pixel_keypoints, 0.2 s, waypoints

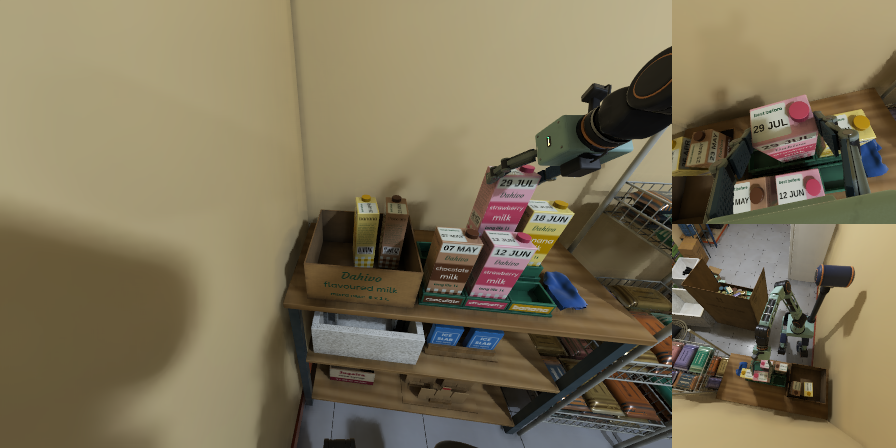R 404 -105 538, 5 18 98, 100 4 -6, 88. Base. Head 4 35. Camera 552, 0 -81 -58

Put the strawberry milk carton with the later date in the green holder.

R716412531651444525696447521
